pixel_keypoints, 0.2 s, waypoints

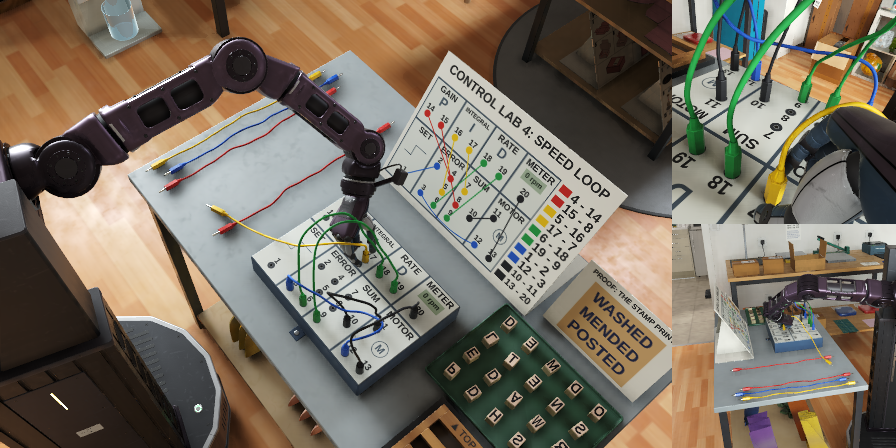R 54 57 1263, 34 76 56, -66 61 -43, 15, tips 13 20 104, 13 59 106, 5 36 59, -8 35 51, -19 34 47. Base. Camera 1170, 1 -53 -85

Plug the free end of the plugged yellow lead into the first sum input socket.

R506470500533537499523552501t500501500i500500500m500500502r500499504l501500502
